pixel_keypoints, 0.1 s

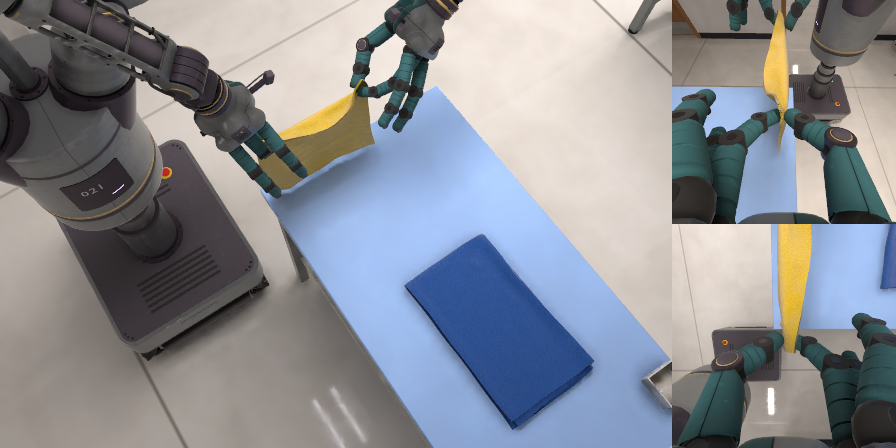R -176 -191 1484, 27 22 94, 54 77 -34, 0, tips 0 -15 233, 37 124 232, 0 13 236, -37 124 232. L 66 -334 1551, -66 64 39, -55 -77 33, 0, tips 0 15 232, 37 -125 232, 0 -13 236, -37 -124 232. Camera 2396, -5 -37 -93

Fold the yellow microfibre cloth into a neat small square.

R405364510425385509430394509t500519492i500500500m500471486r500500500 L565250508t500483492m500528487
